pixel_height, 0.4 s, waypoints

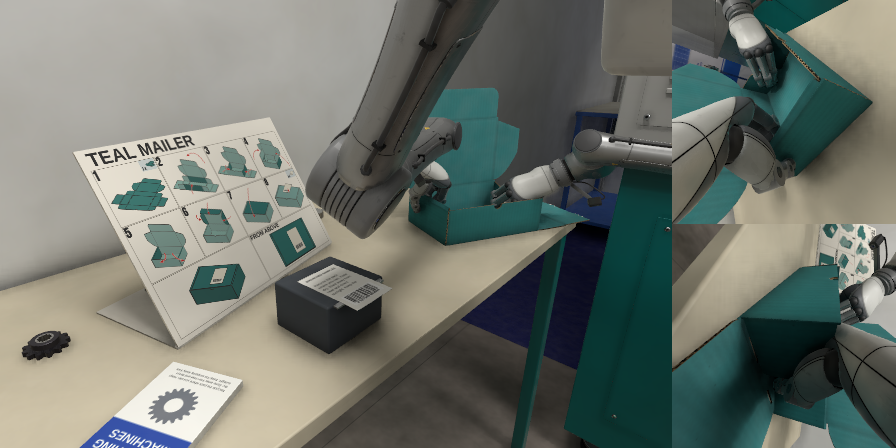R 414 352 1010, -27 66 70, -93 1 -37, 0, tips 18 48 132, 19 61 135, 5 58 135, -12 55 130. L 195 321 943, -21 88 43, -92 -3 -38, 11, tips 17 -42 130, 25 -69 135, 7 -70 133, -12 -69 131. Base. Camera 372, 0 36 93, 100 1 0

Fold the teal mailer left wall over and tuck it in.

R501211014504499503500t504529484i501477490m501491494r500497498 L417212040505498506489t501477491i497523492m499508499r500506499 B500500500
